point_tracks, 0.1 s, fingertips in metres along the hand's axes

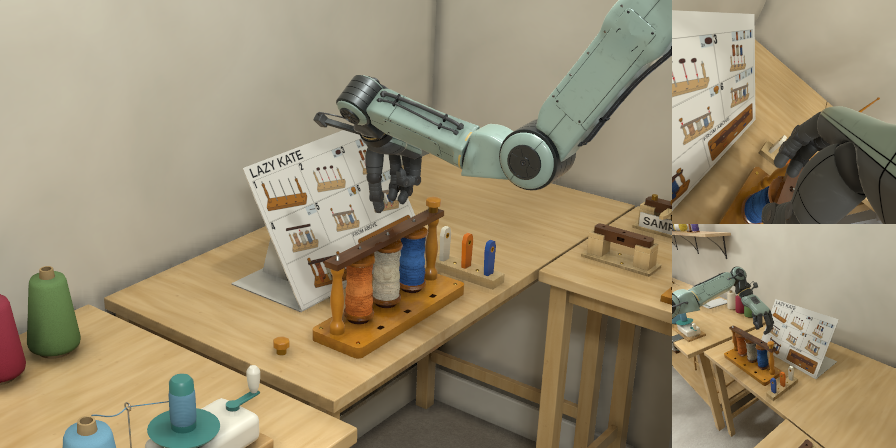R 102 -49 2141, 0 92 39, 59 -31 74, 44, tips 19 25 149, 31 88 150, 8 87 150, -13 48 80. Base. Camera 1013, 1 -92 -39
0: (388.7, 138.2, 2.094)
1: (378.4, 202.3, 2.117)
2: (396.7, 192.5, 2.165)
3 thumb: (0.019, 0.025, 0.149)
4 index: (0.031, 0.088, 0.150)
5 middle: (0.008, 0.087, 0.150)
6 ring: (-0.013, 0.048, 0.080)
base: (0.000, 0.000, 0.000)

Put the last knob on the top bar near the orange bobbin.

0: (367.0, 152.9, 2.080)
1: (359.5, 218.0, 2.100)
2: (372.0, 206.4, 2.154)
4 index: (0.031, 0.087, 0.150)
